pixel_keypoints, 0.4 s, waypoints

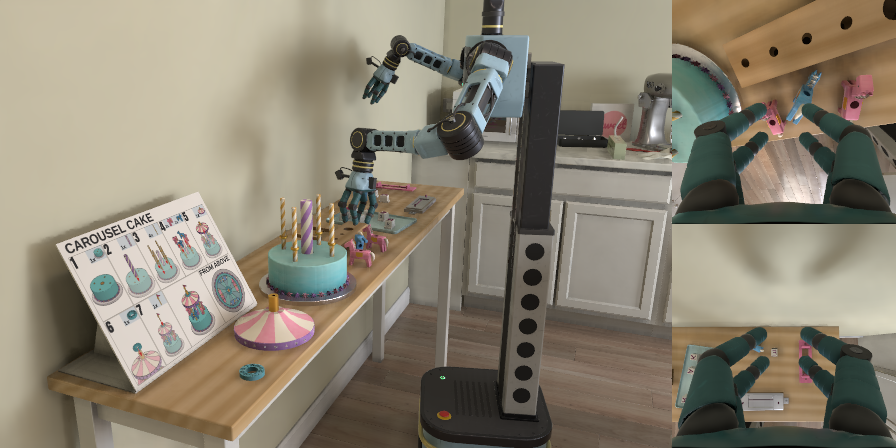R 136 -486 2404, -46 77 44, 39 -27 88, 34, tips 19 -25 131, 19 25 131, -19 25 131, -19 -25 131. L 58 -16 1766, -11 98 19, 65 -7 76, 36, tips 19 26 131, 19 -26 131, -19 -26 131, -19 26 131. Base. Camera 1483, 0 -96 -29

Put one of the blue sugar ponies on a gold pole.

R550270500531311498537309502t500500500i500500500m500500500r500500500 L516432526531492504512495511t500500500i500500500m500500500r500500500 B500500500
